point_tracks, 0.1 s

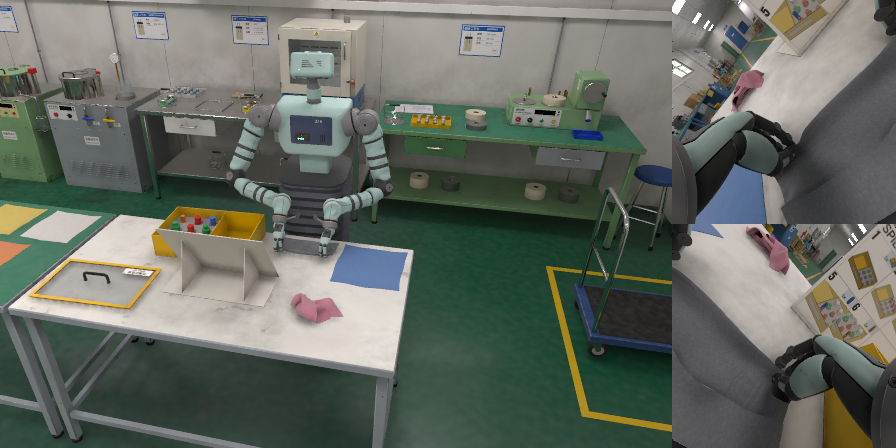R -245 110 2242, 0 87 50, -21 49 -85, 0, tips 15 39 101, 22 47 104, 3 46 103. L -50 132 2205, -1 87 50, 22 -48 85, 0, tips 15 -39 101, 21 -47 104, 3 -46 103. Base. Camera 1232, 1 -87 -50
0: (277.6, 224.4, 2.182)
1: (279.9, 246.9, 2.250)
2: (278.5, 249.3, 2.234)
3: (0.015, 0.039, 0.101)
4: (0.022, 0.047, 0.104)
5: (0.003, 0.046, 0.103)
10: (323.2, 229.7, 2.146)
11: (323.9, 252.4, 2.214)
12: (322.8, 254.9, 2.197)
13: (0.015, -0.039, 0.101)
14: (0.021, -0.047, 0.104)
15: (0.003, -0.046, 0.103)
base: (0.000, 0.000, 0.000)

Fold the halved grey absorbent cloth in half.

0: (277.8, 224.7, 2.184)
1: (280.1, 247.1, 2.253)
2: (278.7, 249.5, 2.236)
3: (0.016, 0.060, 0.089)
4: (0.016, 0.030, 0.095)
5: (0.004, 0.039, 0.100)
10: (323.3, 230.0, 2.148)
11: (324.1, 252.6, 2.217)
12: (323.0, 255.1, 2.200)
13: (0.017, -0.060, 0.089)
14: (0.016, -0.029, 0.096)
15: (0.004, -0.040, 0.101)
